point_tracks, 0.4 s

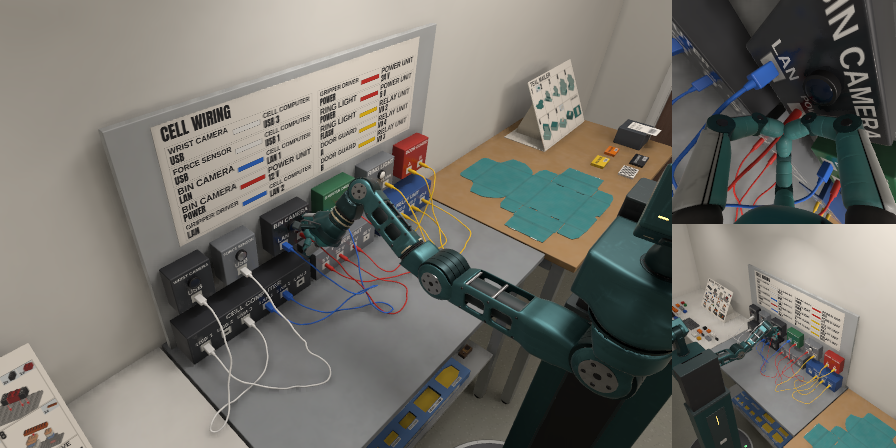R -76 41 1265, -51 26 82, 35 -81 48, 2, tips 0 -9 136, 8 4 132, -9 5 136. Base. Camera 976, 1 -79 -61
0: (329.1, 227.0, 1.166)
1: (305.2, 241.8, 1.260)
2: (308.3, 235.0, 1.270)
3: (0.000, -0.009, 0.136)
4: (0.008, 0.004, 0.132)
5: (-0.009, 0.005, 0.136)
base: (0.000, 0.000, 0.000)

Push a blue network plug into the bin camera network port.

0: (329.6, 227.4, 1.165)
1: (304.8, 243.9, 1.256)
2: (309.6, 233.5, 1.272)
3: (0.000, -0.019, 0.137)
4: (0.016, 0.009, 0.136)
5: (-0.016, 0.009, 0.136)
